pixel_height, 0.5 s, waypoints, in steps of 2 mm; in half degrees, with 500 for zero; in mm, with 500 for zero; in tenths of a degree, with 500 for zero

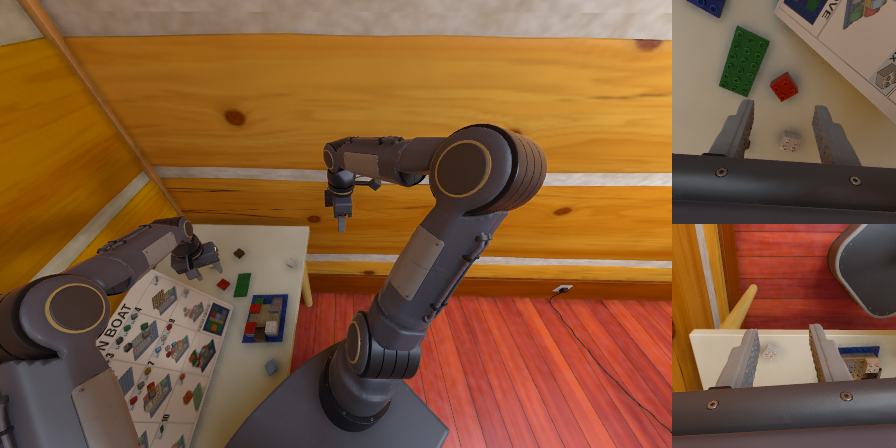R 14 491 463, 0 100 0, 7 0 -100, 43. L -408 638 377, -3 100 7, -91 0 -42, 51. Base. Camera 1525, 0 73 68, 100 0 0

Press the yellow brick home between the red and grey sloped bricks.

R340221517500500500500 L161257461507461505500 B500500500
